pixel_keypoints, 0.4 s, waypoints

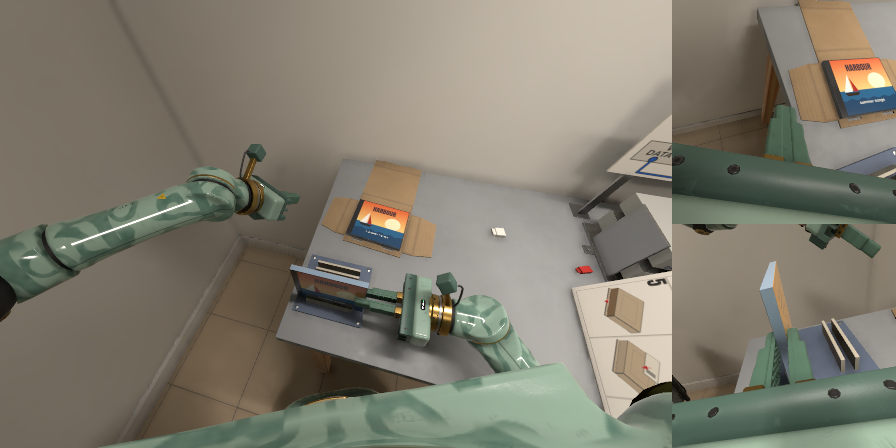R 49 138 476, -96 -15 24, 26 -77 58, 10. L -100 -61 592, 50 -7 86, 75 53 -40, 0. Base. Head -9 53. Camera 546, 0 -60 -80

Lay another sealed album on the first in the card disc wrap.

R601606438529591448531577441 L417458498461464497453456501 B500501500
